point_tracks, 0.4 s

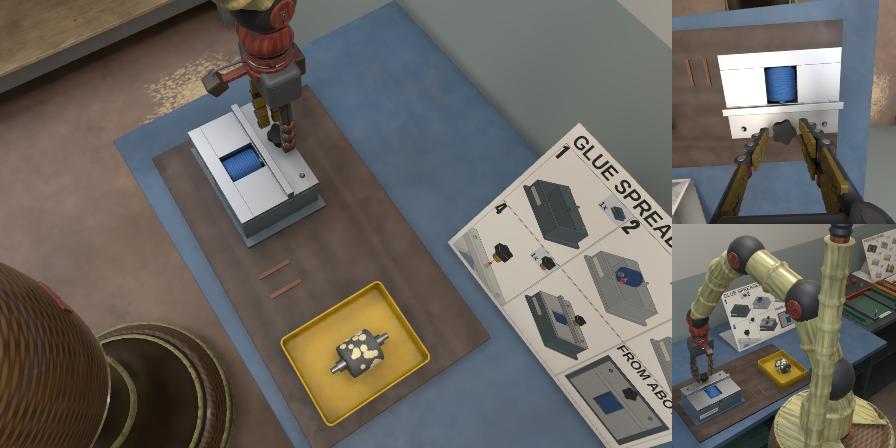R -95 -157 816, -3 37 93, -51 -80 30, 49. Camera 832, 4 -38 -92
0: (271.5, 81.6, 0.704)
1: (287.9, 143.4, 0.805)
2: (267.9, 112.4, 0.826)

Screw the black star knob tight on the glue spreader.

0: (271.1, 81.3, 0.704)
1: (297.9, 130.8, 0.814)
2: (256.9, 124.5, 0.816)
